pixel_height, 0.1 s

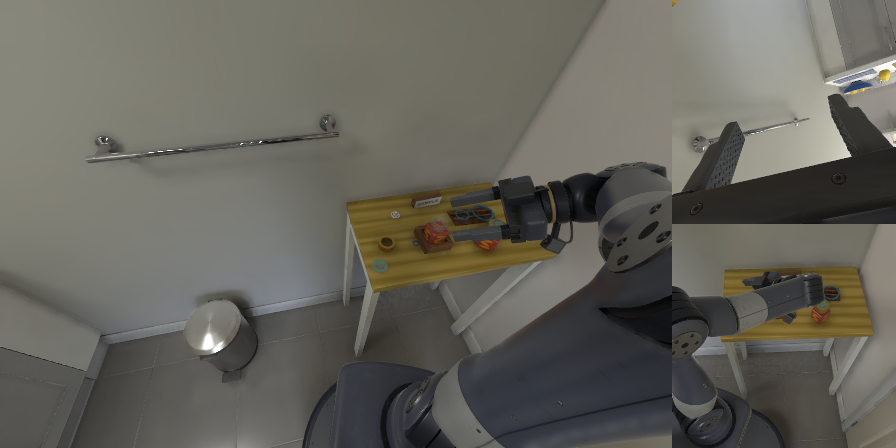R 234 353 323, -84 49 22, -23 3 -97, 77. Base. Camera 675, 0 75 66, 100 0 0

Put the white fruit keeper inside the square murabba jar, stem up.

R451211314508489488464 B500500500
